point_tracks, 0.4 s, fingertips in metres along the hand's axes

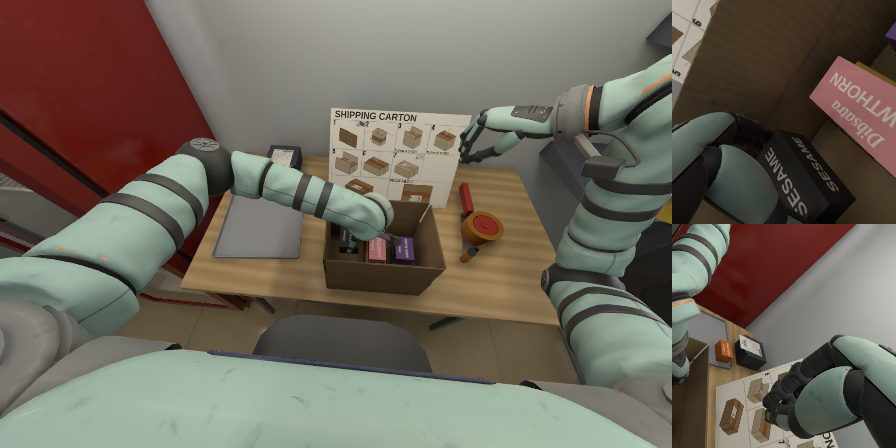R 223 -114 383, -20 39 90, -74 -66 13, 0, tips 10 35 104, 18 41 105, 3 42 105. L 36 38 609, -23 68 70, -4 71 -70, 68, tips 13 2 105, 17 -78 105, 4 -78 105. Base. Camera 646, 0 -55 -84
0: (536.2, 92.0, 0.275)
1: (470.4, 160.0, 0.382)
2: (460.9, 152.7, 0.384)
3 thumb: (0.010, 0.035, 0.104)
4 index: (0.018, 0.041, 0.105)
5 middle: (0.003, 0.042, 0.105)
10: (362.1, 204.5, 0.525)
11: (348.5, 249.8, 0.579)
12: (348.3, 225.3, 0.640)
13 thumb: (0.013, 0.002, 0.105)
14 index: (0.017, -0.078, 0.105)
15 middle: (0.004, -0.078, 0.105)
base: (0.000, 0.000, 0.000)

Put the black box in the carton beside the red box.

0: (538.0, 92.7, 0.274)
1: (471.6, 160.5, 0.381)
2: (462.1, 153.2, 0.384)
3 thumb: (0.010, 0.036, 0.103)
4 index: (0.018, 0.039, 0.105)
5 middle: (0.004, 0.041, 0.104)
10: (359.3, 222.4, 0.587)
11: (347.3, 259.6, 0.646)
12: (347.5, 240.1, 0.697)
13 thumb: (0.013, -0.013, 0.106)
14 index: (0.018, -0.066, 0.106)
15 middle: (0.004, -0.072, 0.105)
